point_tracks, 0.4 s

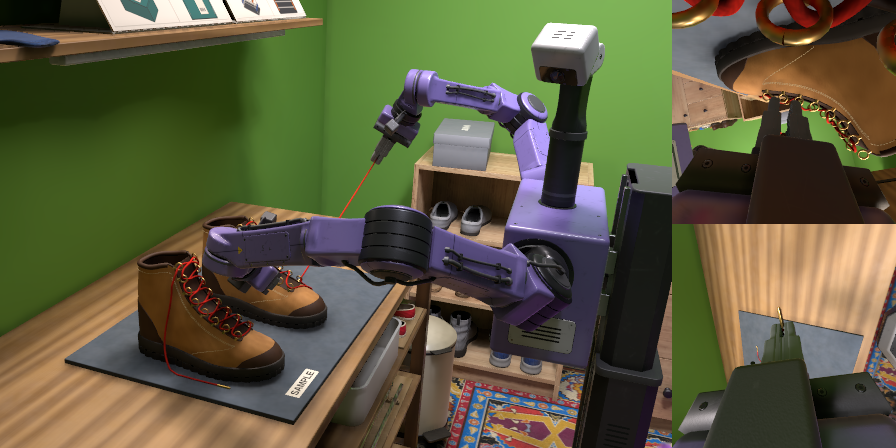R 101 -163 1625, -43 68 59, 87 50 6, 3. L -133 108 1314, 22 30 93, -76 -55 36, 12. Base. Camera 671, 4 -94 -34
0: (401.1, 117.5, 1.554)
1: (372.6, 153.3, 1.624)
2: (380.8, 158.1, 1.626)
10: (246.2, 263.2, 1.202)
11: (261.5, 273.3, 1.319)
12: (273.3, 282.8, 1.308)
base: (0.000, 0.000, 0.000)

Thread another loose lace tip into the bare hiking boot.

0: (436.9, 80.8, 1.572)
1: (402.4, 107.6, 1.655)
2: (408.3, 113.0, 1.658)
10: (246.2, 263.1, 1.202)
11: (261.4, 273.3, 1.319)
12: (273.3, 282.7, 1.308)
